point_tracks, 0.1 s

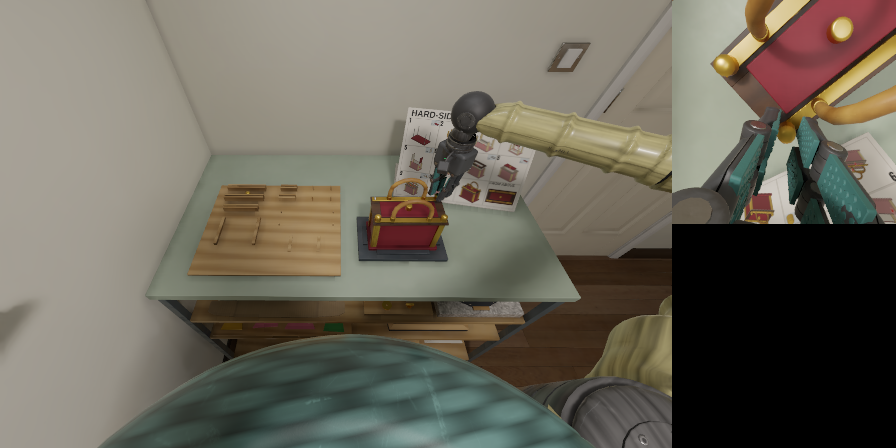R 297 -96 776, 0 63 78, -55 -65 53, 19. Base. Head -10 51. Camera 723, 0 -63 -78
0: (454.4, 154.1, 0.683)
1: (445.3, 193.3, 0.766)
2: (435.0, 185.3, 0.786)
base: (0.000, 0.000, 0.000)
head: (-0.173, 0.889)

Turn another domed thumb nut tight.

0: (454.3, 154.0, 0.683)
1: (446.8, 191.6, 0.770)
2: (433.4, 186.6, 0.783)
